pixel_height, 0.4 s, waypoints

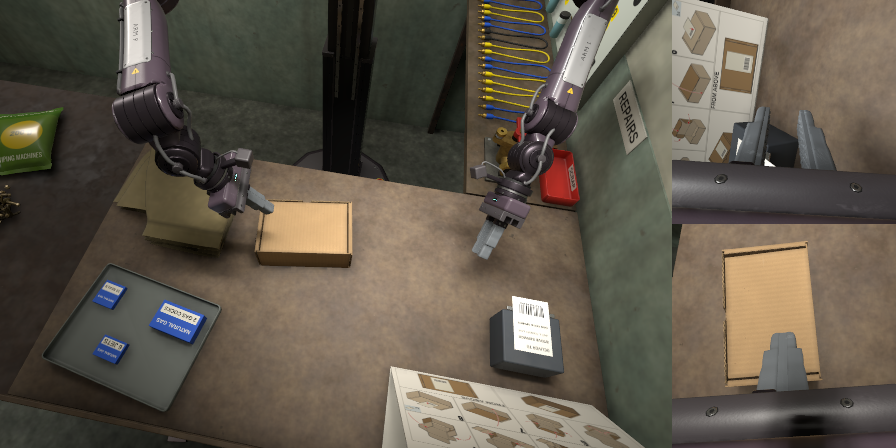R -121 657 399, 58 82 -1, -2 0 -100, 0. L 328 715 337, -37 62 -69, 2 75 66, 24. Base. Camera 857, 3 87 48, 100 -3 0

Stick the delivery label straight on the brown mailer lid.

R265207199500500500500 L530257137480488483504 B500500500
